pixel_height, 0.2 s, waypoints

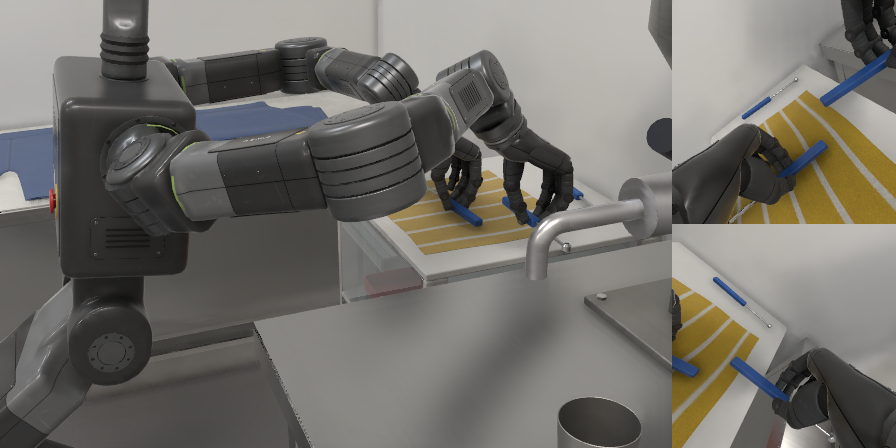R 254 461 1039, 0 100 0, 95 0 31, 9, tips 15 36 124, 21 61 125, 4 59 126, -13 54 122, -27 55 109. L 175 511 1211, 1 100 -6, -96 0 -26, 10, tips 14 -34 125, 21 -59 126, 4 -58 125, -13 -55 121, -28 -56 109. Base. Camera 749, -1 41 91, 100 3 0

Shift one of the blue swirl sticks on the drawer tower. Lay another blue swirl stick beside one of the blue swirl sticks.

R530212288500500500491t501513496i500493498m499495498r500500499l500500500 L455203233500500500490t499485495i500508497m500501500r501504498l500499500 B500500500
